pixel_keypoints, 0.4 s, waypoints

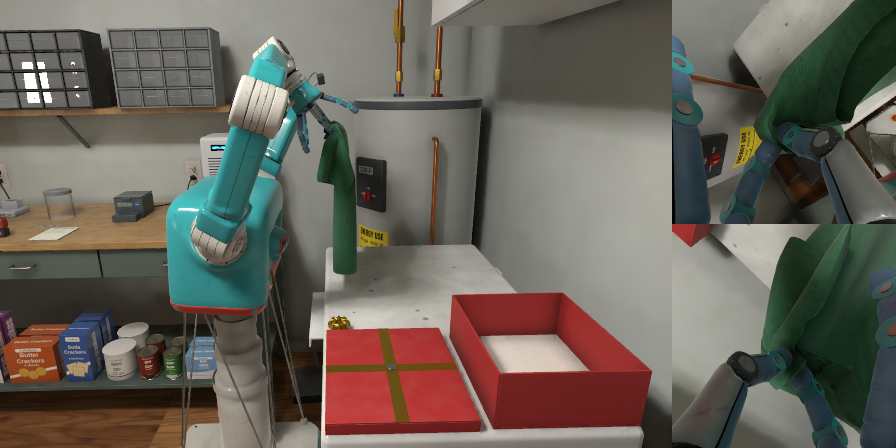R -14 -229 1090, 63 74 24, -2 -30 95, 0, tips 0 -2 122, 75 0 122, 0 12 123, -76 0 122. L -20 -285 1274, 63 74 23, 1 28 -96, 1, tips 0 3 123, 83 0 119, 0 -12 123, -83 0 119. Base. Camera 529, -2 -96 -29

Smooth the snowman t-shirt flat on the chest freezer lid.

R451308504485365505485364499t500533465i500500500m500454446r500500500 L456307503485355505485354499t500465464i501500498m500544448r498500498 B500500500
